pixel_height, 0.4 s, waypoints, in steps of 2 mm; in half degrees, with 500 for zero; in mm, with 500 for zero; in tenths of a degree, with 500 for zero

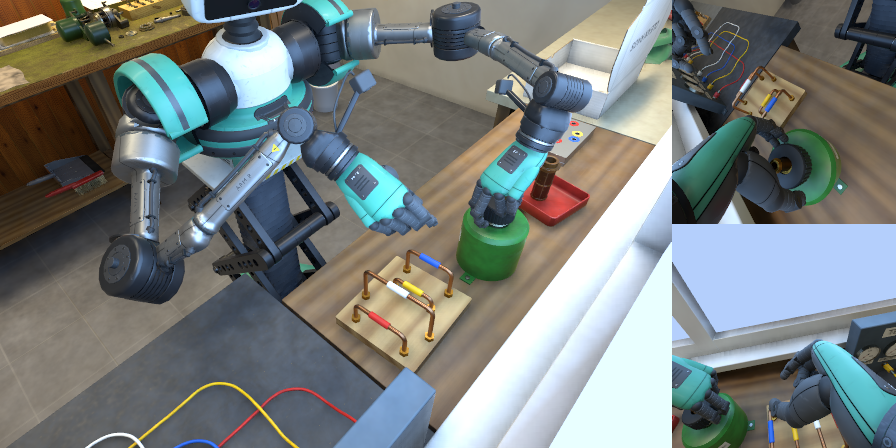R 104 447 485, 65 71 25, 36 0 -93, 17, tips 15 24 124, 15 70 125, 6 44 74, -10 40 66, -21 39 59. L 266 545 594, 23 96 12, 85 -26 45, 70, tips 15 -4 125, 24 -89 126, 6 -90 126, -10 -40 66, -22 -39 60. Base. Camera 1544, -4 69 72, 100 6 0

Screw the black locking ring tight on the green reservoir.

R422210548500500500499t500500500i500500500m500500500r500500500l500500500 L500205500499397500499t500500500i500500500m500500500r500500500l500500500
